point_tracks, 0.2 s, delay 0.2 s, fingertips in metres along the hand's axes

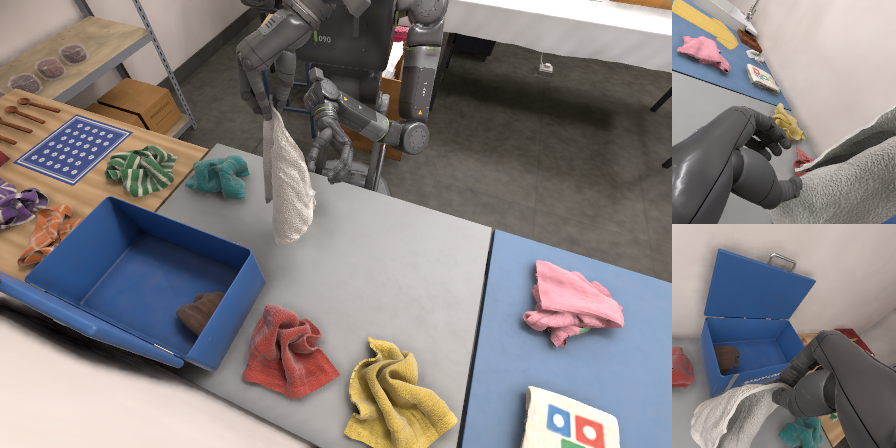R -106 -181 504, -10 69 71, -90 24 -36, 0, tips 12 37 125, 17 51 126, 4 51 125, -12 47 122, -28 49 109. L -32 -120 701, -44 86 -27, -89 -38 25, 35, tips 15 -22 124, 21 -72 125, 4 -72 125, -12 -71 122, -28 -73 109. Base. Camera 1514, 0 -54 -84
0: (264.3, 25.4, 0.419)
1: (274.9, 110.0, 0.508)
2: (262.8, 111.4, 0.501)
3 thumb: (0.012, 0.037, 0.125)
4 index: (0.017, 0.051, 0.126)
5 middle: (0.004, 0.051, 0.125)
6 ring: (-0.012, 0.047, 0.122)
7 little: (-0.028, 0.049, 0.109)
10: (344.0, 127.9, 0.733)
11: (310.0, 165.3, 0.708)
12: (331.4, 173.6, 0.694)
13 thumb: (0.015, -0.022, 0.124)
14 index: (0.021, -0.072, 0.125)
15 middle: (0.004, -0.072, 0.125)
16 ring: (-0.012, -0.071, 0.122)
17 little: (-0.028, -0.073, 0.109)
base: (0.000, 0.000, 0.000)

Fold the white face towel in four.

3 thumb: (0.017, 0.063, 0.115)
4 index: (0.019, 0.037, 0.120)
5 middle: (0.005, 0.045, 0.122)
6 ring: (-0.012, 0.048, 0.122)
10: (339.5, 134.2, 0.724)
11: (308.0, 173.8, 0.697)
12: (326.4, 180.5, 0.687)
13 thumb: (0.015, -0.027, 0.124)
14 index: (0.021, -0.070, 0.125)
15 middle: (0.004, -0.069, 0.125)
